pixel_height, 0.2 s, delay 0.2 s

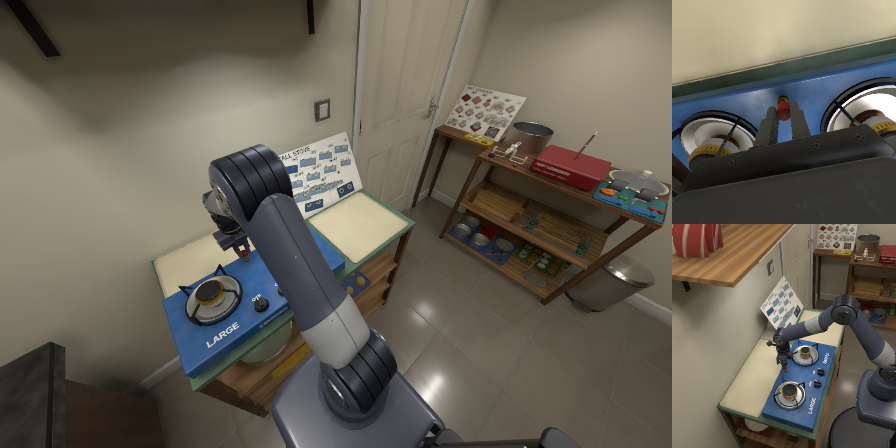R -317 614 476, 0 100 0, 70 0 72, 19. Base. Camera 729, 0 71 71, 100 0 0

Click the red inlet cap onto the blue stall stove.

R243253107500500500490 B500500500
